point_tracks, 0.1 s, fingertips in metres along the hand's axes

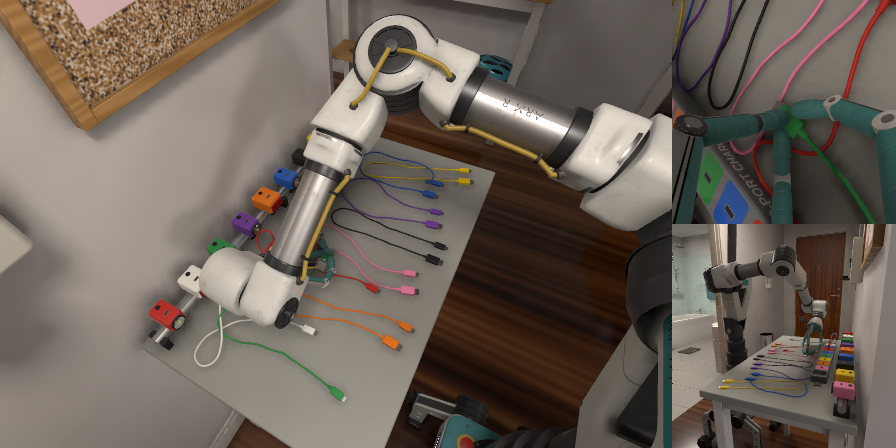R -21 65 797, 44 -6 90, -36 90 24, 7, tips 0 -2 199, 13 6 199, -13 5 199. Base. Camera 681, -4 -62 -79
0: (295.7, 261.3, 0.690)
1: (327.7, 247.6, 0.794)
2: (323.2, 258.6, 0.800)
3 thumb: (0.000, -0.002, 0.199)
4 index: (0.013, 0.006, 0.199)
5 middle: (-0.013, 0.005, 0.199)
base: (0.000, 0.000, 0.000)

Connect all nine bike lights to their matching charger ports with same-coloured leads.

0: (295.7, 261.5, 0.690)
1: (327.2, 249.2, 0.795)
2: (323.9, 257.4, 0.800)
3 thumb: (0.000, 0.010, 0.195)
4 index: (-0.004, -0.002, 0.193)
5 middle: (0.003, -0.002, 0.193)
